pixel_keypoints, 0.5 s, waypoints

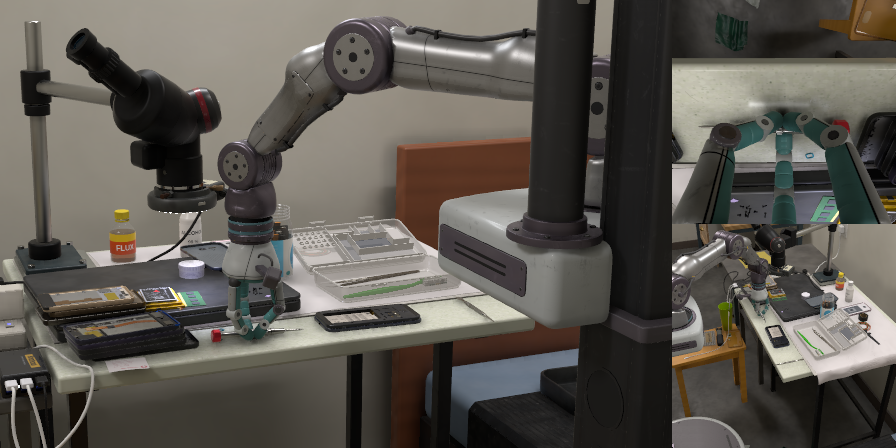R -113 143 1502, -1 97 24, -99 -4 13, 6, tips 0 -8 122, 5 3 122, -13 7 124. Camera 501, 1 -97 -23

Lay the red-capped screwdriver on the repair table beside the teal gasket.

R415505497433636496399634498t500490501i511507500m493504500
